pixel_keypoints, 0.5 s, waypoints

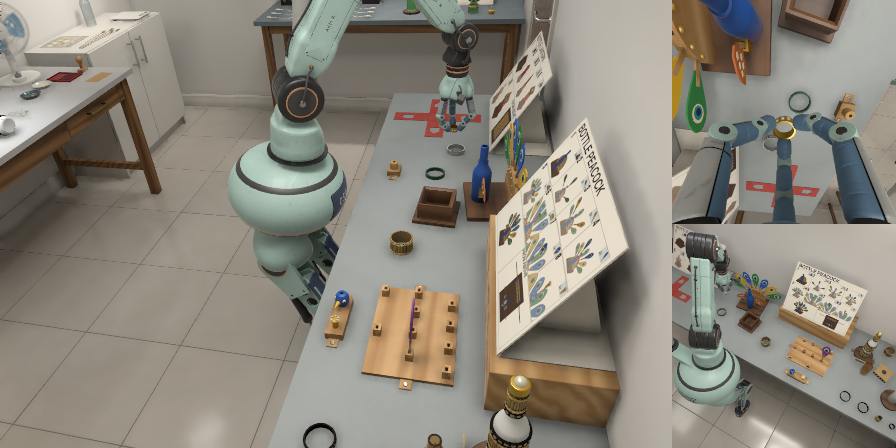R 334 -280 1498, 7 80 59, -84 -27 47, 23, tips 0 -19 146, 17 10 146, -17 10 146. Base. Camera 1650, -8 -80 -59

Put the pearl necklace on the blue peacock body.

R653294402653362408643358405t500512495i485491492m514491492
